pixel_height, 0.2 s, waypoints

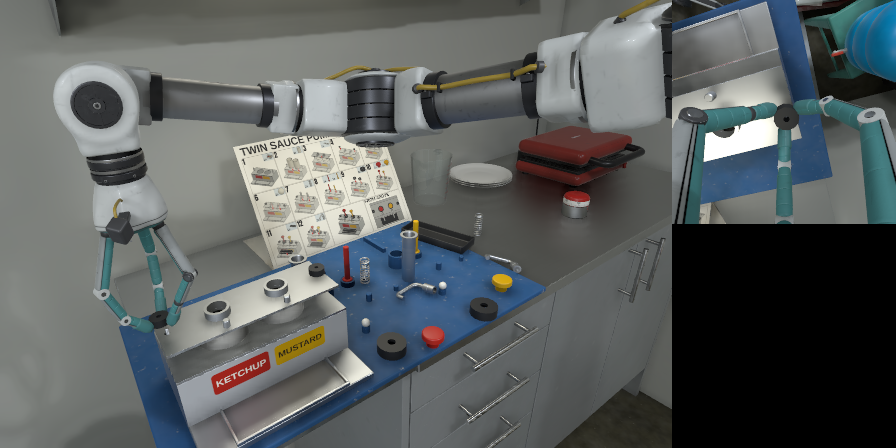R -260 359 480, 0 100 0, -98 0 22, 20, tips 0 -15 198, 16 9 199, -14 9 199. Base. Camera 525, -2 43 90, 100 6 0

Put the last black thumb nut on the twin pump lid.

R161316167500500500485t500510497i483489493m516492494 B500500500
